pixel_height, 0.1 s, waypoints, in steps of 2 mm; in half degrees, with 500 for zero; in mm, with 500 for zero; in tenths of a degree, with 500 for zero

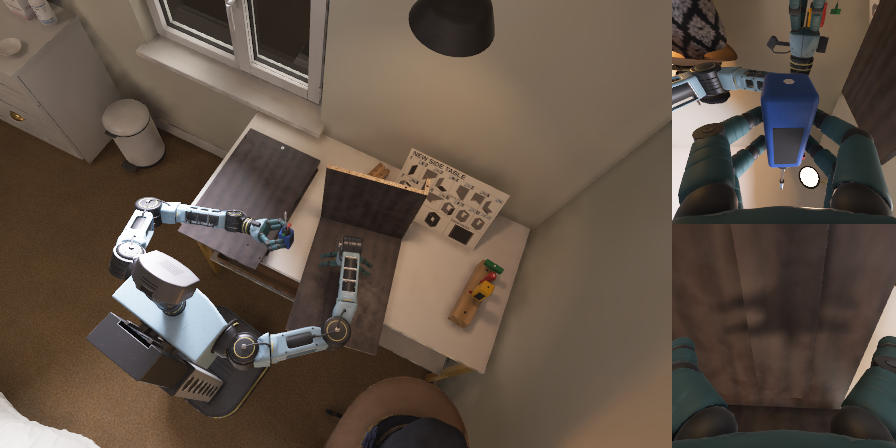R 168 1613 532, 0 100 0, -98 0 19, 112, tips 18 -92 115, 19 94 113, -19 95 113, -19 -94 113. L -62 1460 583, 89 -27 -38, 40 3 92, 34, tips 18 27 131, 19 -23 129, -19 -24 129, -19 27 132. Base. Camera 2448, 7 91 40, 100 -8 0

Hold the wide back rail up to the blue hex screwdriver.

R344267407502500501500t500517511i500483511m500483511r500517511 L284236495501500499486t500459479i500551456m500552458r501444458 B499500500
